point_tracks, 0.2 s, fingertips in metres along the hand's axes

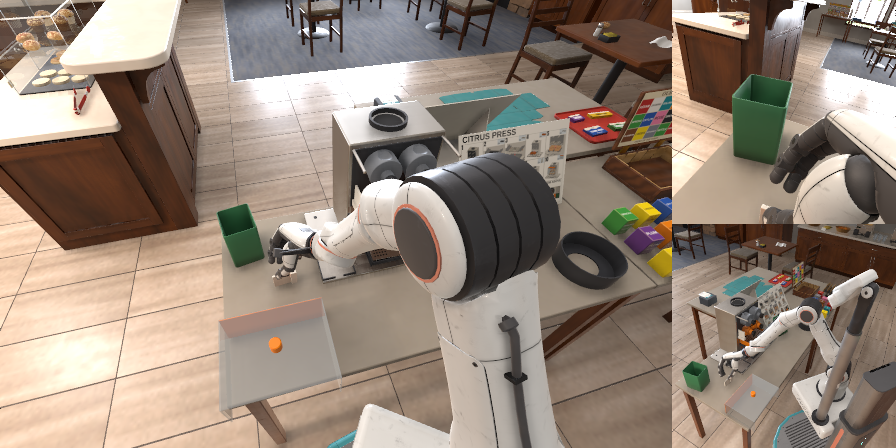R -159 115 885, -42 68 61, -29 -73 61, 28, tips 22 42 176, 34 91 178, 9 91 178, -14 57 94, -30 56 84. Base. Camera 827, 0 -67 -74
0: (292.2, 236.5, 0.812)
1: (279.2, 272.0, 0.870)
2: (275.9, 257.8, 0.900)
3 thumb: (0.022, 0.042, 0.176)
4 index: (0.034, 0.091, 0.178)
5 middle: (0.009, 0.091, 0.178)
6 ring: (-0.014, 0.057, 0.094)
7 little: (-0.030, 0.056, 0.084)
base: (0.000, 0.000, 0.000)

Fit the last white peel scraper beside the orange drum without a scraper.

0: (284.0, 235.3, 0.803)
1: (278.8, 271.8, 0.867)
2: (275.0, 257.1, 0.899)
3 thumb: (0.022, 0.041, 0.176)
4 index: (0.034, 0.092, 0.178)
5 middle: (0.009, 0.092, 0.178)
7 little: (-0.030, 0.055, 0.085)
